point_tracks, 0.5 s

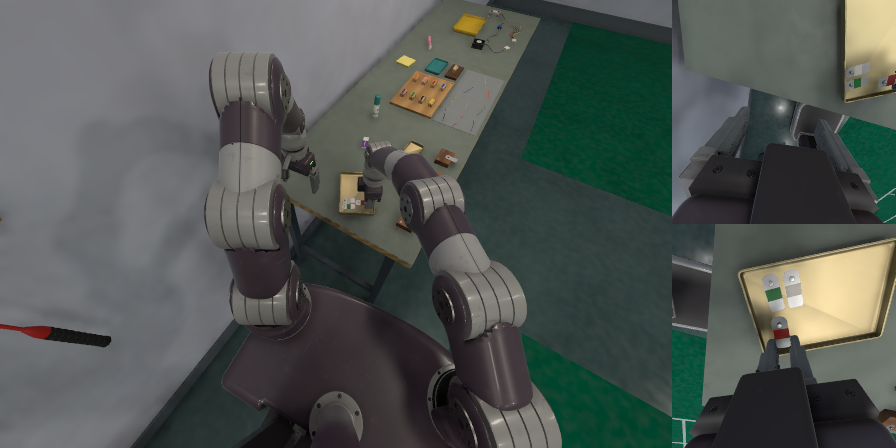R 111 -74 865, -1 46 89, 3 -89 46, 19. L -110 -130 803, 0 51 86, 89 38 -23, 94. Camera 745, 0 -51 -86
0: (372.9, 178.8, 0.759)
1: (368.2, 205.9, 0.856)
2: (367.8, 195.9, 0.874)
10: (294.4, 152.5, 0.699)
11: (315.7, 187.7, 0.790)
12: (284.0, 174.9, 0.816)

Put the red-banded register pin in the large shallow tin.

0: (371.9, 182.8, 0.773)
1: (367.9, 210.8, 0.867)
2: (367.4, 197.1, 0.892)
10: (294.4, 152.5, 0.700)
11: (315.7, 187.7, 0.790)
12: (284.1, 174.9, 0.816)
